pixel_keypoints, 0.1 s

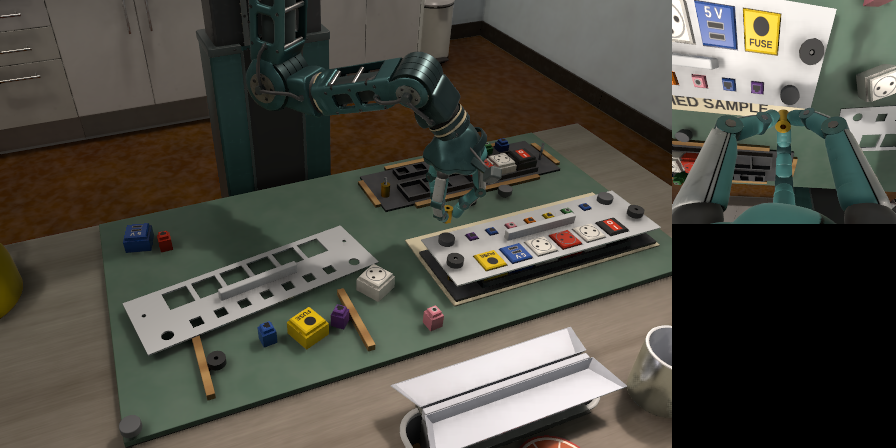R 188 -24 1023, 0 80 60, -100 -2 3, 11, tips 0 -15 152, 12 7 152, -12 7 152. Base. Camera 1457, -1 -79 -61

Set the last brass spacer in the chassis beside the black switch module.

R640361544636451543625452540t500516491i483489489m517488489 B500500500
